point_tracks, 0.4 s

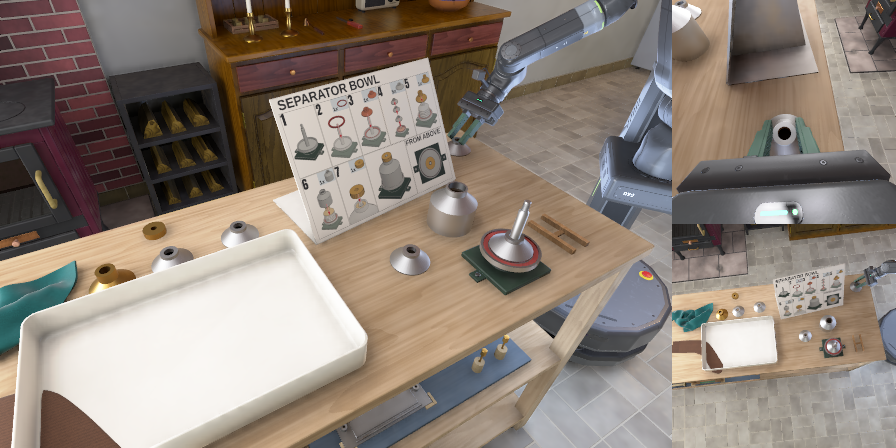R 338 -242 1118, -59 79 18, -53 -54 65, 32. Base. Camera 574, 0 -77 -64
0: (485.1, 99.7, 1.096)
1: (463.6, 139.8, 1.101)
2: (450.0, 132.3, 1.135)
base: (0.000, 0.000, 0.000)

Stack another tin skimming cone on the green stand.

0: (486.4, 96.0, 1.087)
1: (463.5, 135.7, 1.094)
2: (452.3, 129.6, 1.121)
